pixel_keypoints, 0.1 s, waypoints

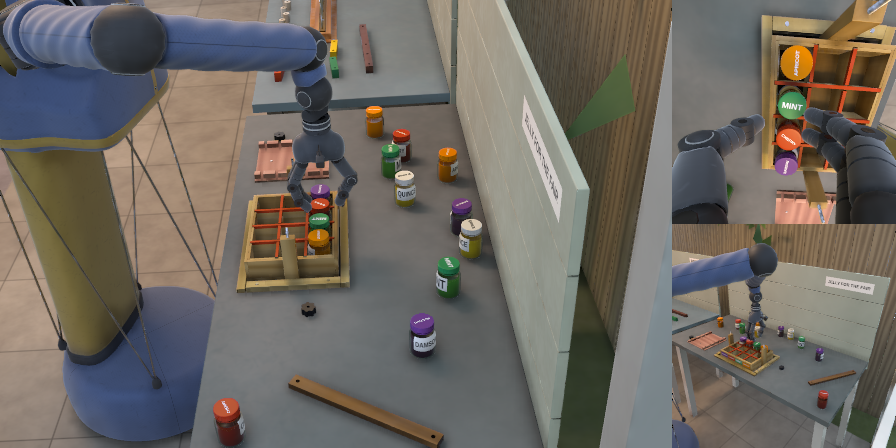R -29 -56 1917, 6 81 58, -100 6 3, 51, tips 0 -37 176, 15 36 178, -15 36 178. Base. Camera 1185, -6 -82 -58

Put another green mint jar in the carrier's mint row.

R504361533523428532490431532t500500500i500500500m500500500 B500500500
